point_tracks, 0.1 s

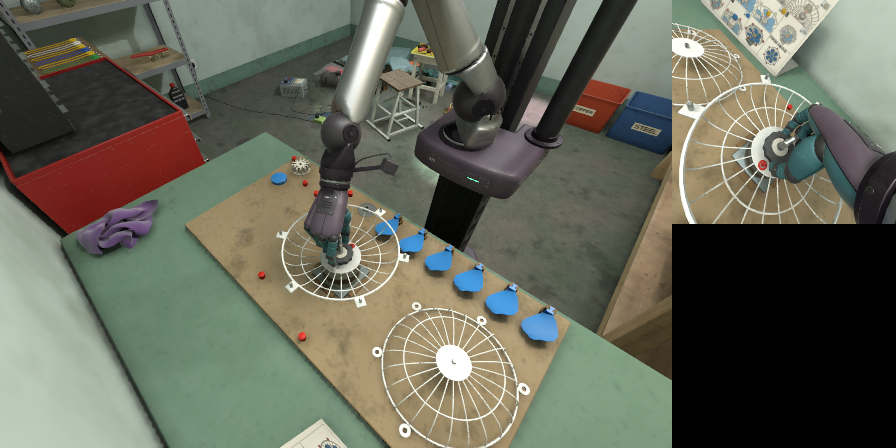R 8 56 638, 15 68 72, -40 70 -59, 31, tips 15 15 124, 15 77 126, 6 45 63, -10 42 56, -22 41 51. Base. Camera 626, -3 -65 -76
0: (329.6, 209.0, 0.552)
1: (343.2, 240.9, 0.653)
2: (333.7, 259.2, 0.623)
3: (0.015, 0.015, 0.124)
4: (0.015, 0.077, 0.126)
5: (0.006, 0.045, 0.063)
6: (-0.010, 0.042, 0.056)
7: (-0.022, 0.041, 0.051)
base: (0.000, 0.000, 0.000)

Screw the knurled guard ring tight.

0: (330.2, 208.7, 0.552)
1: (342.2, 243.3, 0.649)
2: (335.2, 256.1, 0.628)
3: (0.017, 0.025, 0.123)
4: (0.017, 0.063, 0.123)
6: (-0.011, 0.042, 0.056)
7: (-0.021, 0.041, 0.051)
